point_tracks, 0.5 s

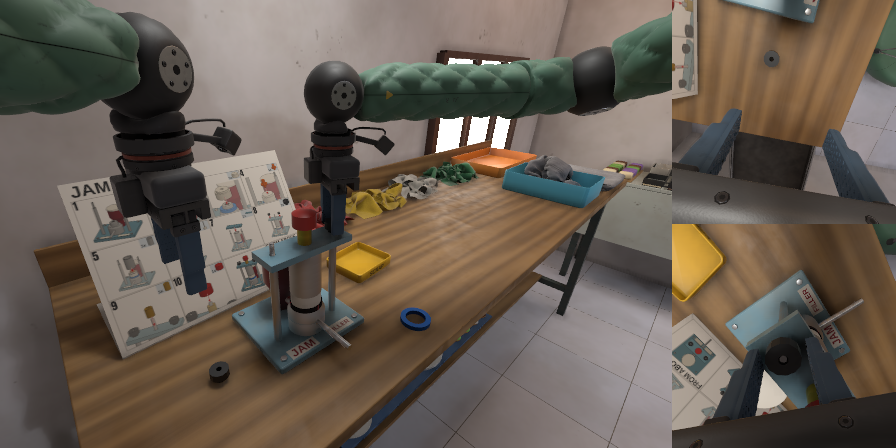R -6 -4 581, -2 91 42, 35 40 -85, 39. L -180 49 390, -1 91 42, 66 32 -68, 75. Base. Camera 443, 2 -91 -42
0: (332.1, 152.0, 0.531)
1: (325.7, 214.5, 0.606)
2: (337.4, 227.9, 0.556)
10: (159.7, 163.6, 0.340)
11: (196.1, 282.7, 0.358)
12: (167.5, 249.7, 0.422)
base: (0.000, 0.000, 0.000)

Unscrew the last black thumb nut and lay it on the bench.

0: (332.2, 152.1, 0.531)
1: (343.6, 216.4, 0.600)
2: (318.5, 225.7, 0.563)
10: (160.0, 163.7, 0.340)
11: (196.2, 282.7, 0.358)
12: (167.5, 249.7, 0.422)
